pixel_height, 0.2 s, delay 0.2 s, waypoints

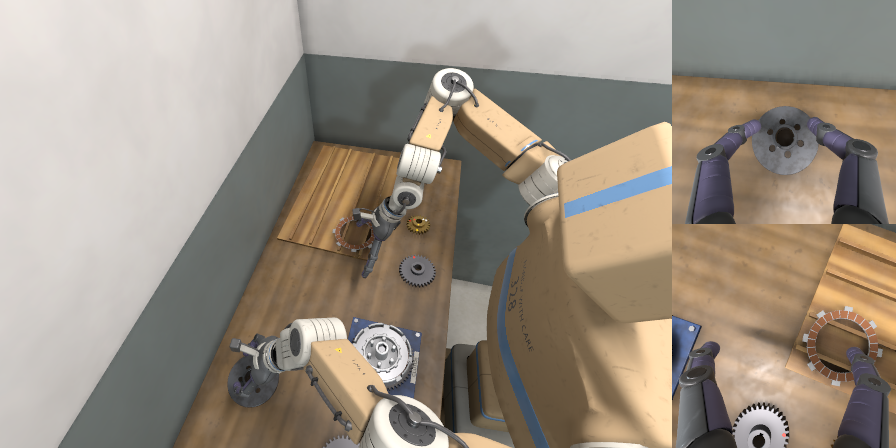R 29 808 548, -43 90 -3, -5 1 100, 126, tips 0 -82 142, 0 81 142. L -245 809 239, -64 77 9, 14 0 99, 54, tips 0 36 146, 0 -35 147. Base. Camera 896, -4 79 61, 100 5 0

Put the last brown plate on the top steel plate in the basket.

R356225068501516500500t500500500i500500500 L242367086500500500499t500499500i500500500 B501500500
